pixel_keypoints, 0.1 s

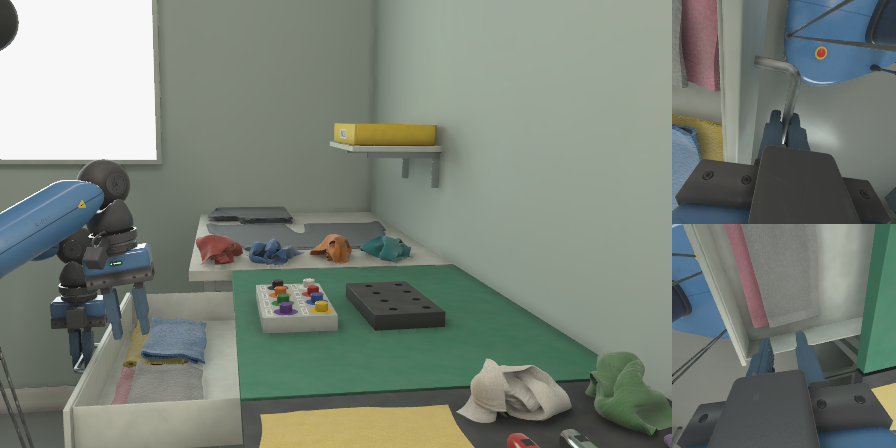R -316 159 1035, 13 98 18, 97 -16 16, 30. L -481 261 1275, -1 99 15, -98 2 -18, 10. Base. Camera 1181, 1 -99 -15

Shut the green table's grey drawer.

R281540500277657500313648500 L248611501247703502258701500 B500500500
